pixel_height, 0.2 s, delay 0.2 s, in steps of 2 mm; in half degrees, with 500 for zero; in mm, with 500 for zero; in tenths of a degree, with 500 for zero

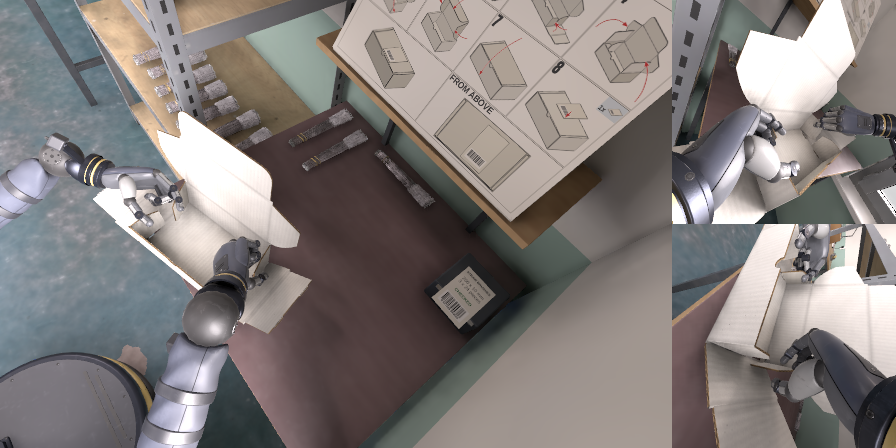R -70 679 252, 53 79 30, -55 5 83, 15, tips 15 26 124, 15 67 125, 6 43 75, -10 40 66, -21 39 60. L -265 673 358, 59 26 -77, -79 -1 -61, 31, tips 15 -15 124, 15 -79 126, 6 -44 74, -10 -41 66, -21 -39 60. Base. Camera 1528, 11 88 46, 99 -13 0

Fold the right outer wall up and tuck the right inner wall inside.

R257268418500500500498t500503500i500498500m500500500r500500500l500500500 L163214423499500501502t493502499i499501499m500500500r500500500l500500500 B500500500
